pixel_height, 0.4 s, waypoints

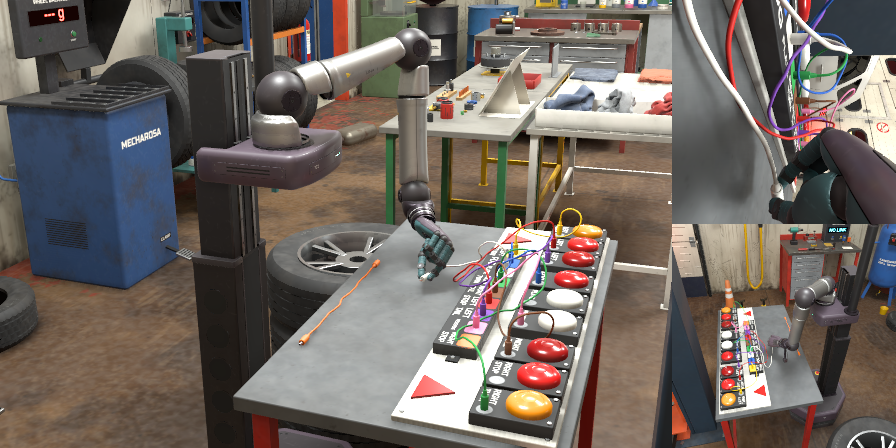R 192 725 1729, -40 64 -66, 78 -13 -61, 1, tips 13 35 124, 17 57 126, 6 44 64, -10 41 57, -21 41 52. Base. Camera 764, -1 33 94, 100 2 0

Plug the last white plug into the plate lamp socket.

R426267060510503487499t502514495i502487495m500501499r500502498l500501499 B500500500
